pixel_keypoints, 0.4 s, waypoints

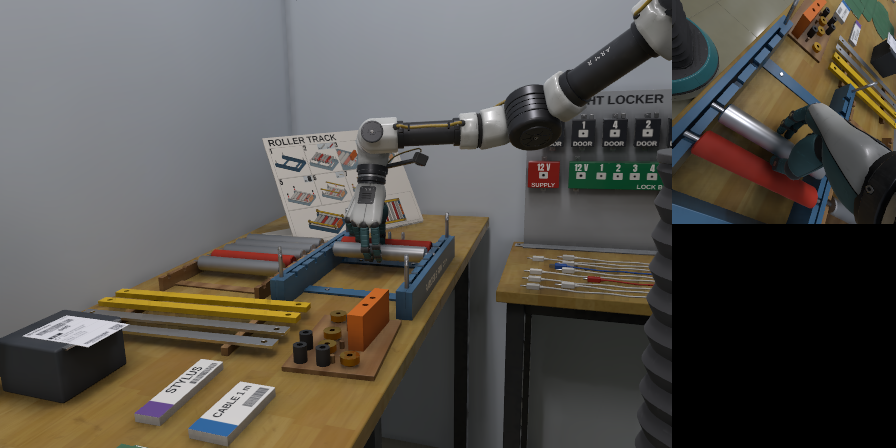R 88 53 1227, 14 87 48, -34 50 -80, 36, tips 16 22 124, 24 73 126, 7 73 126, -10 42 57, -22 41 52. Base. Camera 380, -4 -97 -22

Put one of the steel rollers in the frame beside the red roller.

R533451498544516500536539496t500497500i499501500m500501500r500499507l500499506 B500500500
